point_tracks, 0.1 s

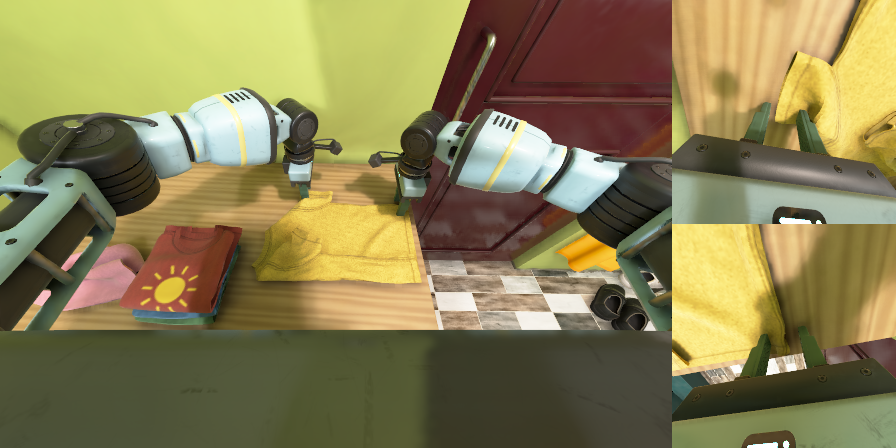R 171 -52 603, 1 57 82, 2 -82 57, 40. L -84 -92 630, -1 56 83, -2 83 -56, 37. Base. Head 0 56. Camera 486, 0 -56 -83
0: (410.7, 169.5, 0.504)
1: (400.2, 212.4, 0.586)
2: (397.0, 195.2, 0.620)
10: (300.0, 155.6, 0.531)
11: (304.2, 197.9, 0.614)
12: (306.1, 182.9, 0.647)
base: (0.000, 0.000, 0.000)
head: (0.000, 0.976)

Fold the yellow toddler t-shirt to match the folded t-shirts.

0: (410.5, 170.2, 0.505)
1: (400.1, 212.8, 0.587)
2: (396.9, 195.6, 0.621)
10: (300.1, 156.1, 0.532)
11: (304.3, 198.3, 0.616)
12: (306.2, 183.2, 0.648)
head: (0.000, 0.974)
